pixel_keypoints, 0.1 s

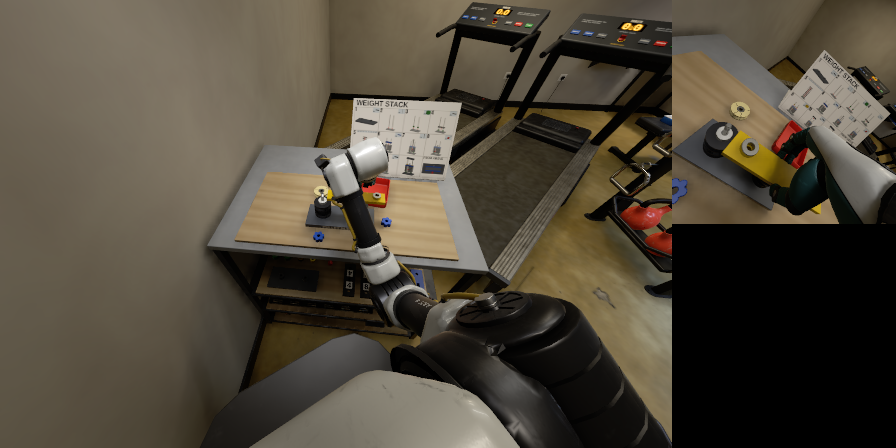R 61 -89 681, 0 65 76, 10 -76 64, 34, tips 14 23 124, 24 72 125, 7 72 125, -10 42 56, -22 42 51. Base. Head -28 49. Camera 1506, 0 -64 -77

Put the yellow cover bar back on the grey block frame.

R509397528507452533507440518t504529491i498485496m499485495r500500500l500500500 B500500500
